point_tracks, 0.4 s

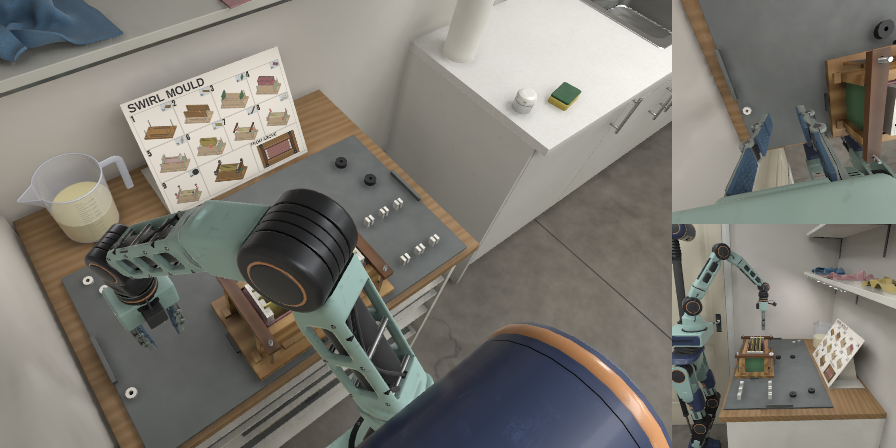R -325 203 923, -7 57 82, 77 -50 41, 44. Base. Camera 1052, 8 -57 -82
0: (145.9, 303.2, 0.825)
1: (146.1, 341.3, 0.910)
2: (177.1, 321.4, 0.936)
base: (0.000, 0.000, 0.000)

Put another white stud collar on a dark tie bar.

0: (105.7, 345.0, 0.820)
1: (109.2, 378.7, 0.906)
2: (141.9, 358.8, 0.931)
